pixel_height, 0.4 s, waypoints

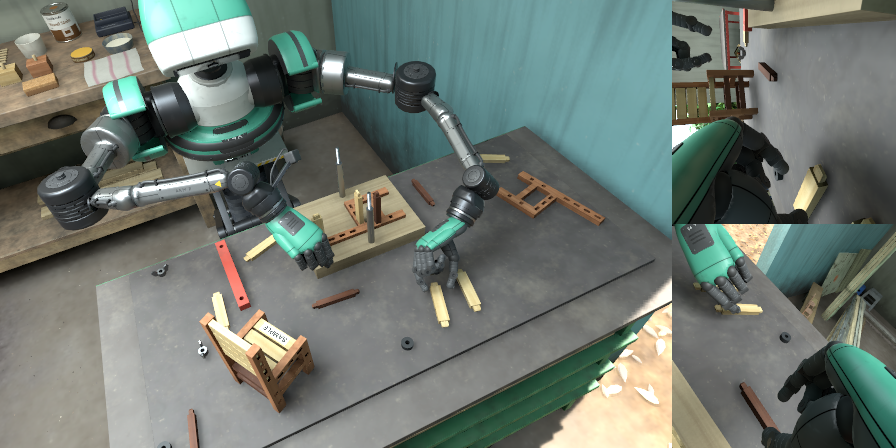R -101 723 568, 14 99 4, 75 -7 -66, 15, tips 15 26 124, 15 69 125, 6 43 74, -10 40 66, -22 39 60. L 136 795 540, 5 71 -70, 100 0 7, 22, tips 15 -21 124, 15 -73 125, 7 -43 74, -10 -40 66, -22 -39 60. Base. Camera 843, -7 74 67, 100 9 0

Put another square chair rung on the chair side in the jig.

R320287065525544473501t500500500i500500500m500500500r500500499l500500499 L436283048500500499499t500500500i500500500m500499499r500501500l500500499 B500500500
